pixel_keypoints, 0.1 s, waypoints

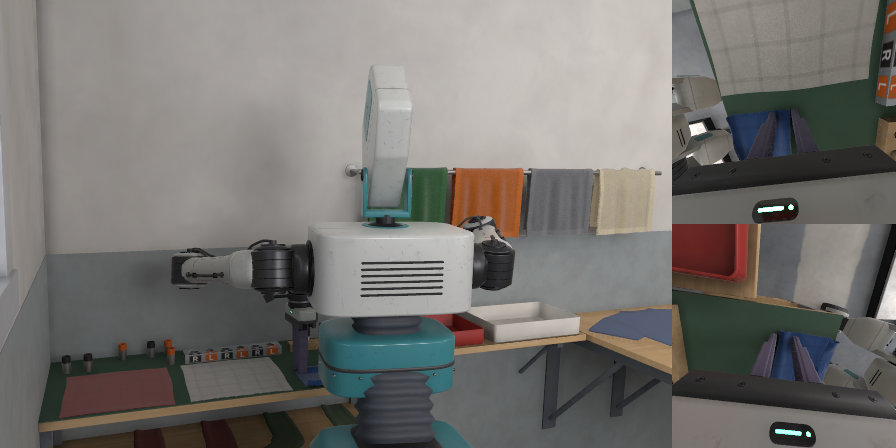R 111 379 1736, 0 100 6, 35 6 -93, 28. L -96 384 1668, 0 100 6, -36 -6 93, 28. Base. Camera 609, 2 -99 -13

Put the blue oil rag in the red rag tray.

R539638499535698500542705500 L463647500461709500466716500 B500500500
